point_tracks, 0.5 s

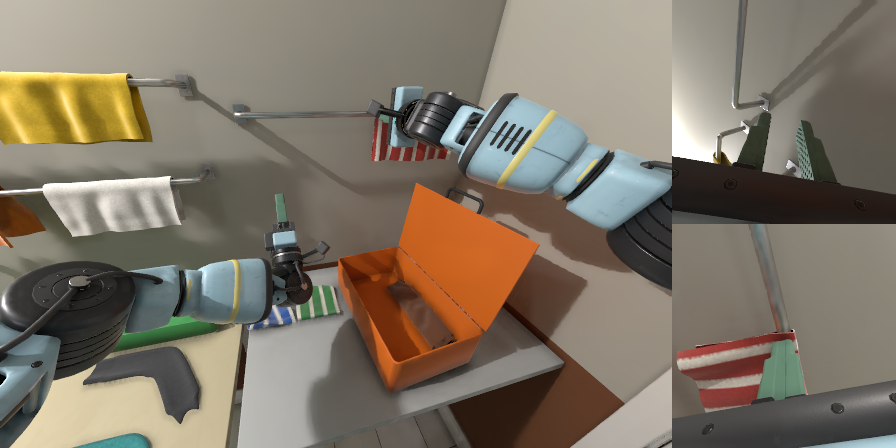R 121 -269 557, -23 -46 85, -1 -88 -48, 0. L -136 -52 547, -19 -93 30, -18 34 93, 28. Base. Head -4 29. Camera 1348, 0 -88 -48
0: (408.4, 117.8, 0.454)
1: (383.3, 119.2, 0.561)
2: (384.1, 110.2, 0.552)
10: (285.4, 249.2, 0.511)
11: (279.9, 205.6, 0.569)
12: (278.8, 197.2, 0.525)
base: (0.000, 0.000, 0.000)
head: (-0.079, 0.502)

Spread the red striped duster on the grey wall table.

0: (390.4, 117.8, 0.446)
1: (368.4, 119.2, 0.553)
2: (369.0, 110.1, 0.543)
10: (285.4, 249.2, 0.511)
11: (279.8, 205.6, 0.569)
12: (278.7, 197.2, 0.525)
